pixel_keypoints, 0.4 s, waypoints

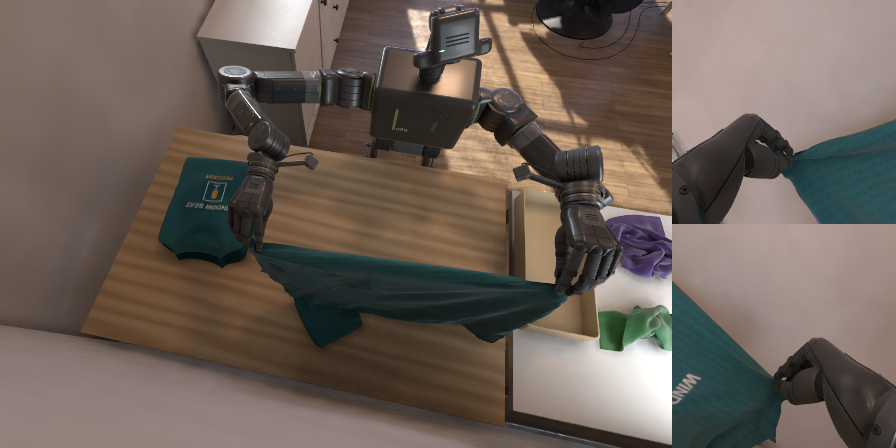R -169 39 738, -11 92 39, -14 37 -92, 0, tips 15 40 124, 22 52 126, 2 47 125, -13 47 122, -28 49 110. L 386 104 588, -16 95 27, 13 -25 96, 0, tips 14 -42 124, 21 -55 127, 4 -55 126, -13 -47 121, -28 -49 109. Base. Camera 1070, -1 -40 -92

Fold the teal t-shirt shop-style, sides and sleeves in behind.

R428440543428512549426518551t505537480i497475488m503490494r500500500l500500500 L736476564711566565716575560t505464480i498523489m501512494r500500500 B500500500
